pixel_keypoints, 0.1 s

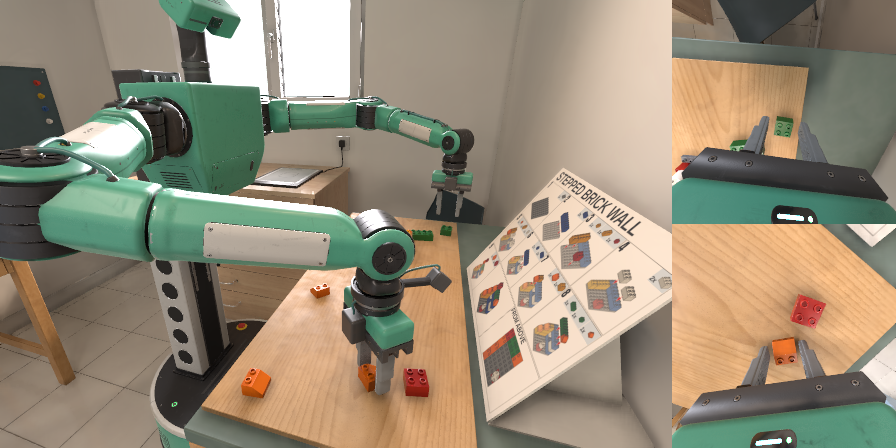R 55 218 473, 1 93 37, 41 34 -85, 44. L 345 -39 981, 1 93 37, 91 14 -38, 44. Base. Camera 406, -1 -93 -37

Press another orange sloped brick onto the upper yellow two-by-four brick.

R538616499532709464540725536 L615422500621482500600478500 B500500500
